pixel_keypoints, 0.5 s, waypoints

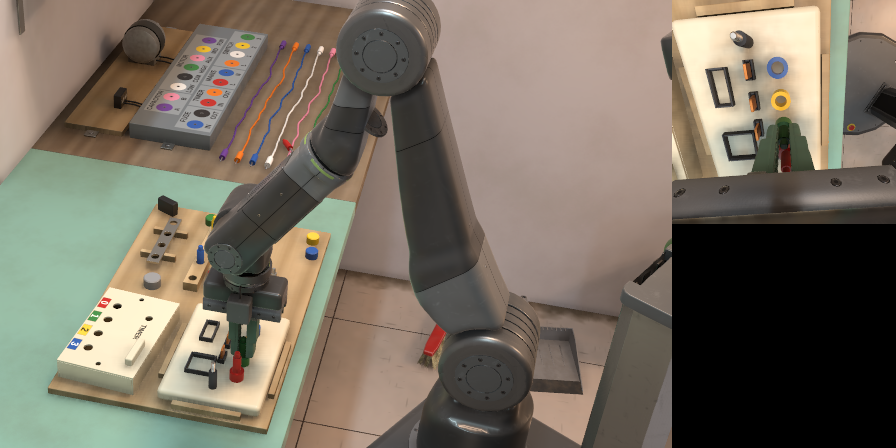R -134 177 1588, -8 83 56, 98 16 -10, 11. Base. Camera 1107, 8 -83 -56

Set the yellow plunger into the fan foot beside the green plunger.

R411568494393664495422671494 B500500500
